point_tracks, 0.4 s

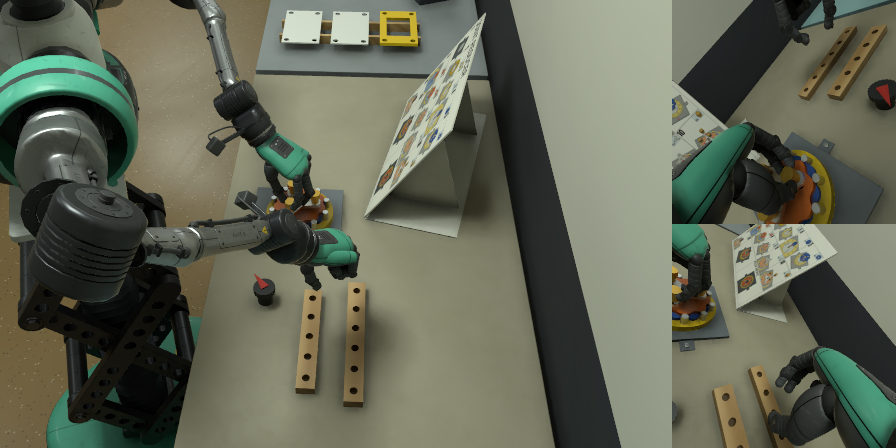R -14 88 1200, 2 69 73, 79 -46 41, 30, tips 15 24 124, 23 69 125, 6 70 125, -10 40 66, -22 39 60. L -91 -46 1398, 3 70 72, -89 -31 34, 13, tips 14 -33 124, 24 -60 125, 6 -61 124, -10 -40 58, -21 -40 53. Base. Camera 1051, 0 -70 -72
0: (324.4, 226.8, 1.113)
1: (314.8, 283.0, 1.190)
2: (338.6, 268.4, 1.210)
3: (0.015, 0.024, 0.124)
4: (0.023, 0.069, 0.125)
5: (0.006, 0.070, 0.125)
6: (-0.010, 0.040, 0.066)
7: (-0.022, 0.039, 0.060)
10: (283.5, 152.0, 1.312)
11: (281.2, 196.7, 1.403)
12: (295.7, 201.8, 1.392)
13: (0.014, -0.033, 0.124)
14: (0.024, -0.060, 0.125)
15: (0.006, -0.061, 0.124)
16: (-0.010, -0.040, 0.058)
17: (-0.021, -0.040, 0.053)
base: (0.000, 0.000, 0.000)

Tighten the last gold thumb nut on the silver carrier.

0: (324.7, 227.1, 1.113)
1: (315.1, 283.3, 1.190)
2: (338.7, 268.8, 1.210)
5: (0.006, 0.069, 0.125)
6: (-0.010, 0.040, 0.065)
7: (-0.021, 0.040, 0.059)
10: (283.3, 150.3, 1.312)
11: (283.5, 194.6, 1.405)
12: (293.5, 203.0, 1.387)
13: (0.014, -0.032, 0.124)
14: (0.025, -0.061, 0.125)
15: (0.006, -0.062, 0.124)
17: (-0.022, -0.040, 0.053)
